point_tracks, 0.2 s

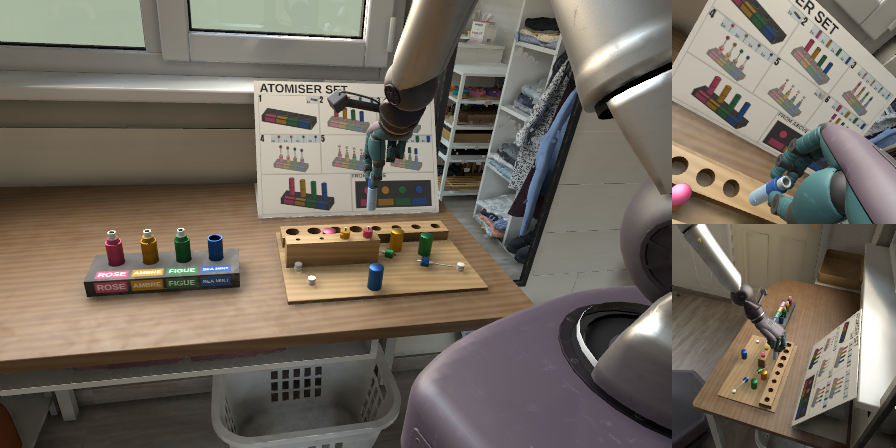R 71 -86 862, -7 85 53, -6 -53 85, 9, tips 15 35 123, 24 60 125, 5 58 124, -10 41 58, -21 41 53. Camera 479, 7 -88 -47
0: (380.9, 114.7, 0.799)
1: (374.3, 180.7, 0.850)
2: (372.2, 173.7, 0.875)
3: (0.015, 0.035, 0.123)
4: (0.024, 0.060, 0.125)
5: (0.005, 0.058, 0.124)
6: (-0.010, 0.041, 0.058)
7: (-0.021, 0.041, 0.053)

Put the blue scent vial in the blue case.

0: (347.4, 110.9, 0.771)
1: (342.6, 178.2, 0.825)
2: (340.6, 173.3, 0.842)
3: (0.017, 0.048, 0.119)
4: (0.022, 0.052, 0.123)
5: (0.005, 0.052, 0.122)
6: (-0.011, 0.042, 0.056)
7: (-0.021, 0.042, 0.051)
